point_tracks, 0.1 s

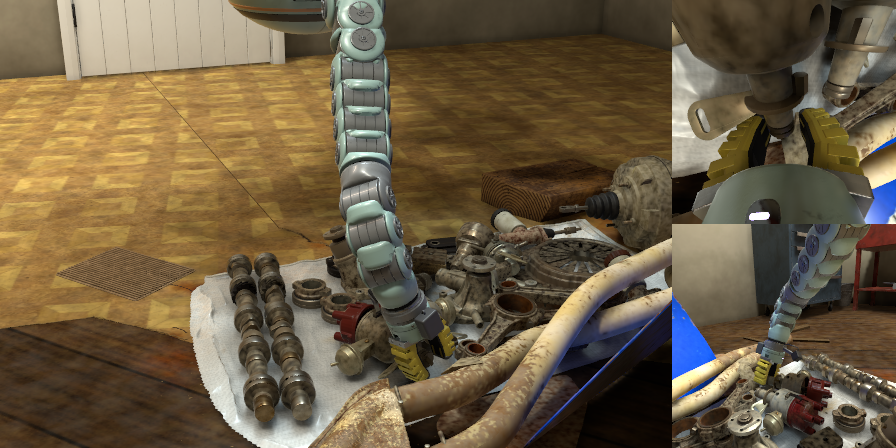R 145 210 1382, 40 81 43, 71 -57 42, 35. Camera 741, -1 -93 -36
0: (400.3, 299.1, 1.331)
1: (417.1, 370.7, 1.371)
2: (440.6, 348.3, 1.394)

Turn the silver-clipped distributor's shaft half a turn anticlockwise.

0: (400.3, 299.5, 1.331)
1: (421.5, 366.9, 1.375)
2: (436.8, 352.1, 1.390)
